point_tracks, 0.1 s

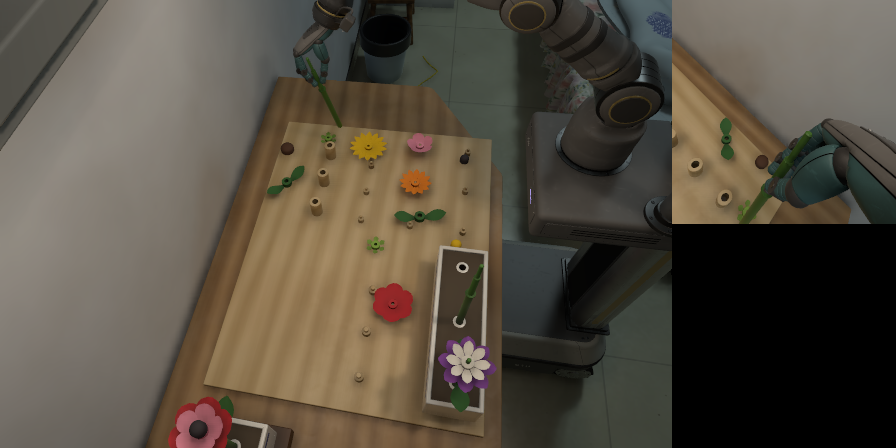R -37 -296 968, 24 70 67, -97 10 23, 4, tips 12 31 104, 18 46 106, 4 47 105. Base. Camera 878, -7 -53 -85
0: (299.9, 20.5, 0.888)
1: (322.3, 77.5, 0.966)
2: (311.2, 79.5, 0.971)
3: (0.012, 0.031, 0.104)
4: (0.018, 0.046, 0.106)
5: (0.004, 0.047, 0.105)
base: (0.000, 0.000, 0.000)

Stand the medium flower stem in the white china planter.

0: (298.8, 15.2, 0.878)
1: (320.8, 73.3, 0.956)
2: (311.4, 75.0, 0.961)
3: (0.013, 0.034, 0.103)
4: (0.018, 0.044, 0.105)
5: (0.004, 0.047, 0.104)
